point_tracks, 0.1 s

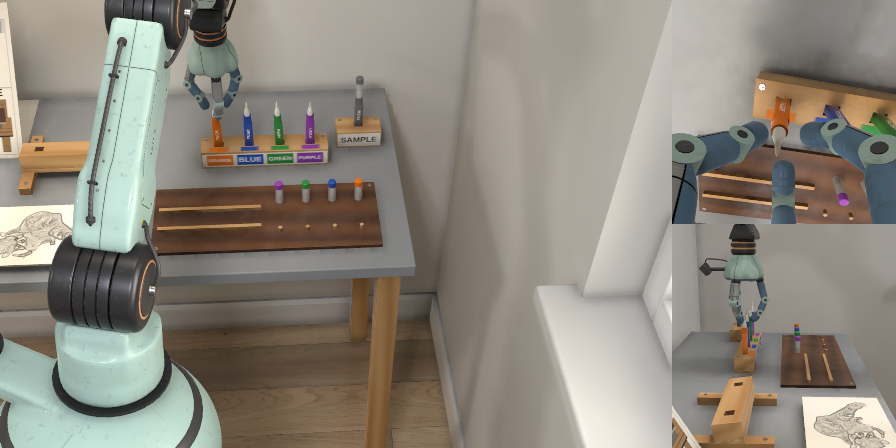R -228 -226 1764, -2 71 70, 96 21 -19, 27, tips 0 -22 146, 19 11 146, -19 11 146. Base. Camera 2015, 1 -71 -70
0: (210.8, 51.0, 1.680)
1: (203.6, 101.9, 1.768)
2: (226.9, 106.6, 1.759)
3: (0.000, -0.022, 0.146)
4: (0.019, 0.011, 0.146)
5: (-0.019, 0.011, 0.146)
base: (0.000, 0.000, 0.000)

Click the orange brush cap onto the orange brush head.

0: (220.1, 35.4, 1.647)
1: (212.5, 87.7, 1.736)
2: (236.1, 93.2, 1.725)
4: (0.018, 0.011, 0.146)
